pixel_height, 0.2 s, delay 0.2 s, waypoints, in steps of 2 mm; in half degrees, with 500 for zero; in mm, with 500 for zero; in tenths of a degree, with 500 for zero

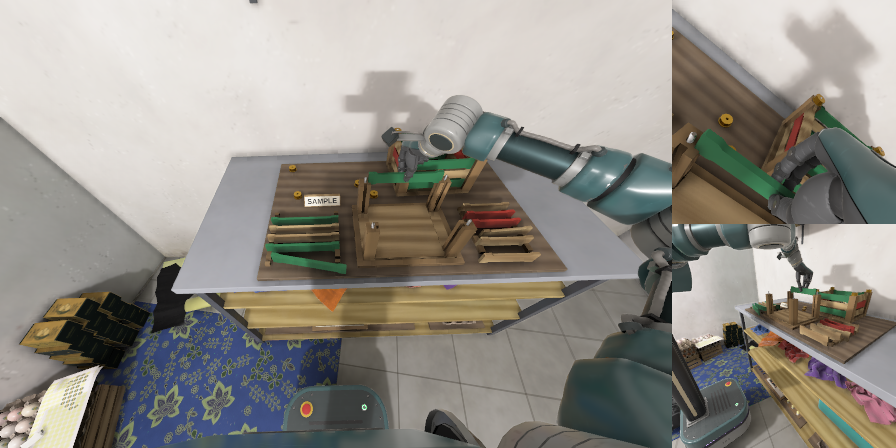R 182 390 487, 2 100 3, -4 -3 100, 3, tips 16 37 124, 24 55 125, 6 55 125, -10 43 56, -22 42 51. Base. Camera 1357, -2 77 63, 100 2 0

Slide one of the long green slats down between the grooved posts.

R404180472500500502497t502514495i498493497m500494497r500500500l501500500 B500500500
